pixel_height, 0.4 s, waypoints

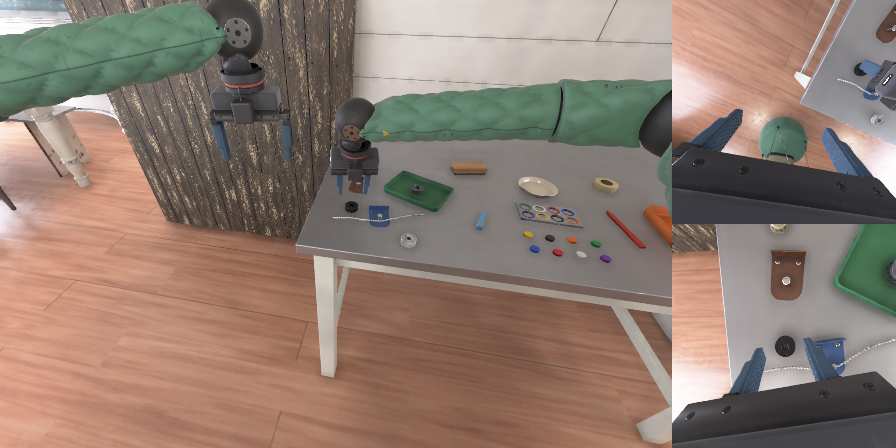R 44 439 659, 1 97 25, 100 -1 0, 54. L -155 279 542, 0 100 0, 100 0 1, 110. Camera 503, 0 65 76, 100 0 0

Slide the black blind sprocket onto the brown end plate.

R351203018501500501500 L257153225500500500500
